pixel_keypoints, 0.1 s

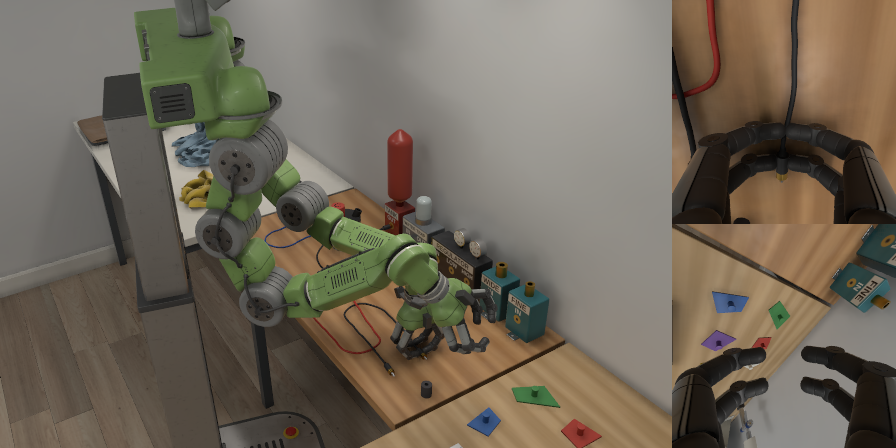R 293 216 1319, 68 60 42, 37 -77 51, 34, tips 18 -25 131, 18 25 131, -18 25 131, -18 -25 131. L 191 300 1574, 5 86 51, 90 -25 35, 0, tips 18 8 130, 18 -6 130, -18 -13 129, -18 11 129. Base. Camera 1061, -5 -86 -51

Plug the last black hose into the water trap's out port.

R609611500642677501649646499t500499500i500500500m500500500r500500500 L580628501584686502575691500t500479482i500531471m500531475r500470474 B500500500
